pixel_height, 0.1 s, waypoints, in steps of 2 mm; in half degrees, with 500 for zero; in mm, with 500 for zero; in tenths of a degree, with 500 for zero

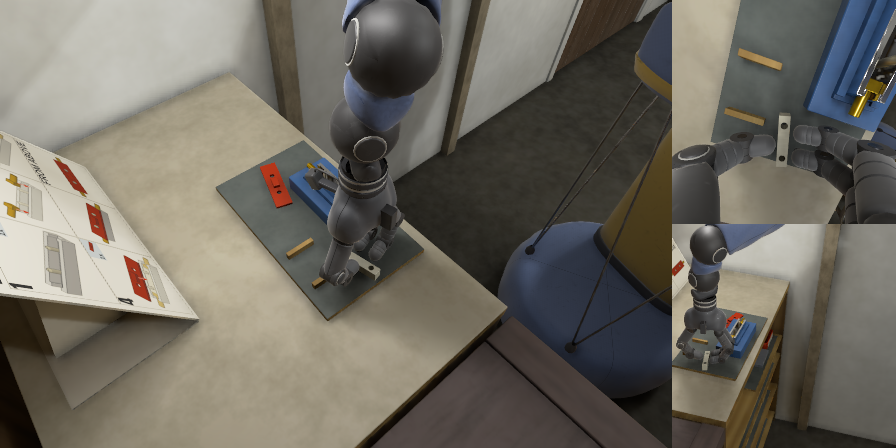R 22 598 391, 0 100 0, 60 0 80, 19, tips 0 -21 158, 15 20 160, -15 20 160. Base. Camera 1422, -2 79 61, 100 2 0

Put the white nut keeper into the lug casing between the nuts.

R359260412500500500488t500507500i500496500m500495500 B500500500
